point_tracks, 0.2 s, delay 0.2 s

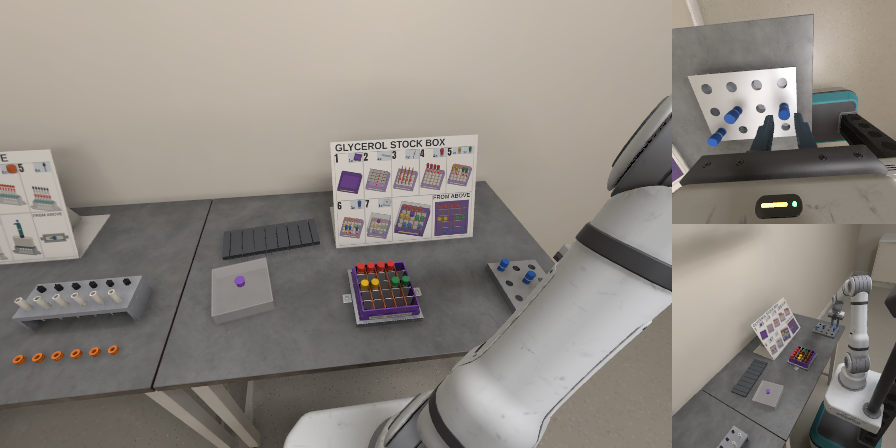R 497 162 637, -1 73 68, 11 67 -73, 29. Base. Camera 1439, 0 -73 -68
0: (594.2, 261.5, 0.556)
1: (553.4, 287.3, 0.655)
2: (568.4, 306.4, 0.620)
base: (0.000, 0.000, 0.000)

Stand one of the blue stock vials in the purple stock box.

0: (590.9, 264.6, 0.562)
1: (551.0, 289.8, 0.661)
2: (565.8, 308.8, 0.626)
